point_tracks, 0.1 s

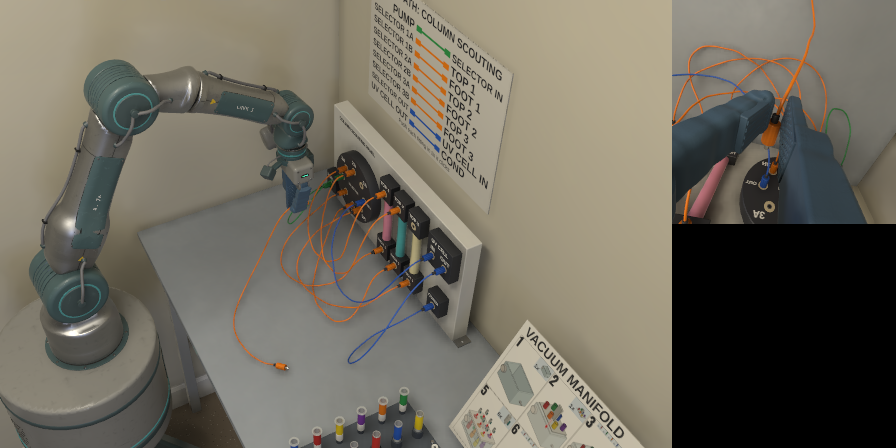R -95 -46 1819, 0 74 68, -47 -60 65, 11. Base. Camera 1451, 0 -73 -69
0: (291.6, 161.1, 1.738)
1: (296.4, 206.6, 1.809)
2: (290.4, 198.8, 1.829)
base: (0.000, 0.000, 0.000)

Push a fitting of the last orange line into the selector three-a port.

0: (306.6, 157.8, 1.780)
1: (310.3, 200.9, 1.856)
2: (306.2, 195.6, 1.869)
